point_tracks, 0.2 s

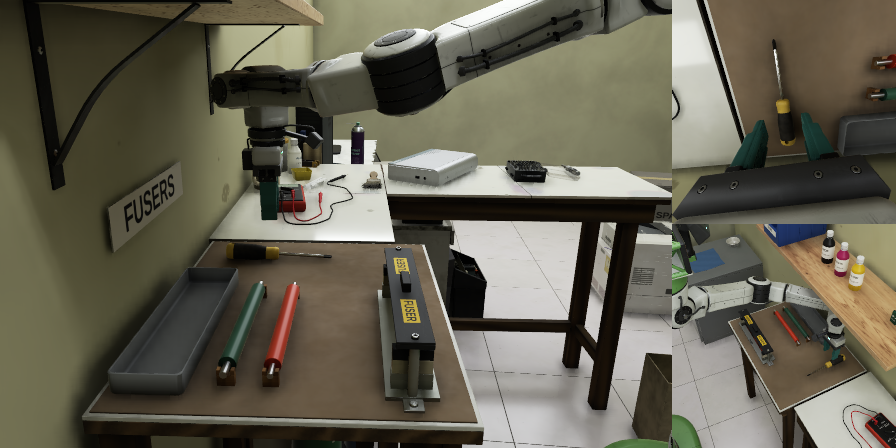R -124 -28 1057, 1 95 30, 4 30 -95, 48. Base. Camera 398, 0 -95 -31
0: (266.7, 144.8, 1.020)
1: (270.7, 203.4, 1.089)
2: (268.1, 213.3, 1.024)
base: (0.000, 0.000, 0.000)

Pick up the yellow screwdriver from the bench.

0: (242.8, 150.5, 1.023)
1: (248.7, 208.4, 1.092)
2: (243.1, 218.8, 1.028)
